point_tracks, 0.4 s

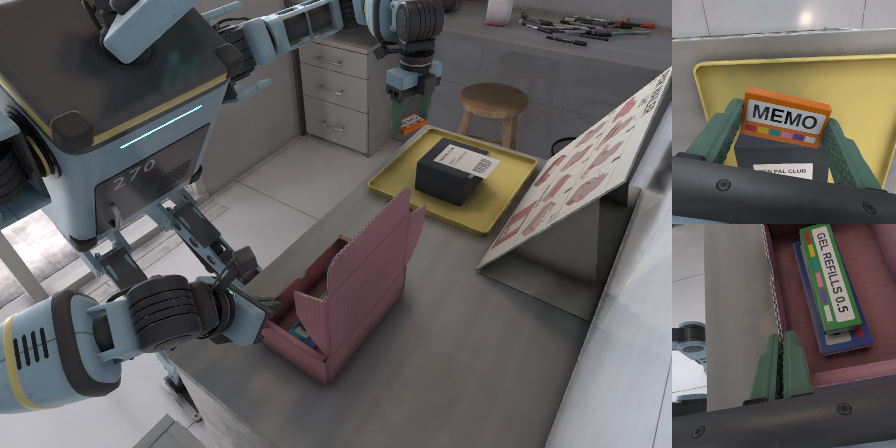R -102 128 692, 45 12 88, 80 39 -46, 2. L 161 -223 962, 3 75 66, 79 -42 44, 69. Base. Camera 1372, -4 -74 -67
0: (216.5, 308.8, 0.586)
1: (264.1, 301.7, 0.697)
2: (274.6, 308.5, 0.687)
10: (414.2, 65.6, 0.883)
11: (423.7, 113.7, 0.982)
12: (393.9, 126.8, 0.943)
base: (0.000, 0.000, 0.000)

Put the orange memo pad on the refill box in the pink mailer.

0: (216.5, 308.8, 0.586)
1: (264.6, 302.1, 0.697)
2: (274.0, 308.1, 0.688)
10: (409.6, 78.9, 0.841)
11: (422.4, 129.7, 0.933)
12: (386.5, 139.9, 0.907)
